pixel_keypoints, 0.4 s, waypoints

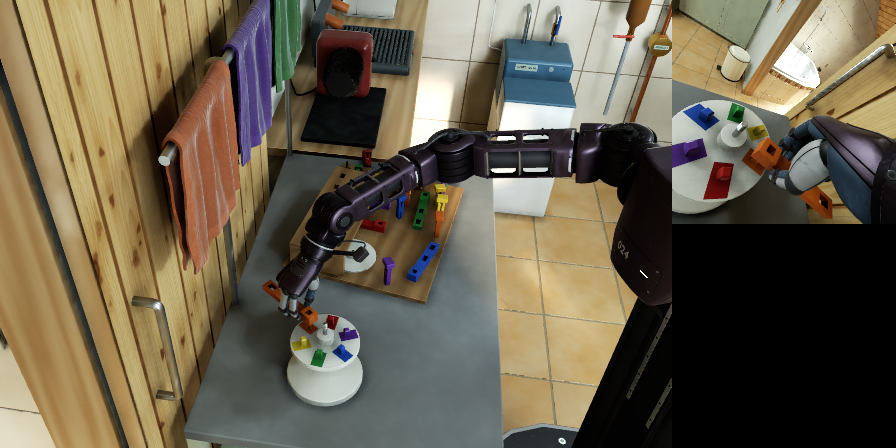R -67 163 1279, -3 75 66, -70 46 -55, 16, tips 12 24 104, 19 53 105, 4 53 105, -8 35 47, -18 35 43. Base. Camera 1093, 2 -76 -65

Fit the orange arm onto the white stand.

R464565505469626501460635508t501527489i498486494m501488495r499501500l500500500
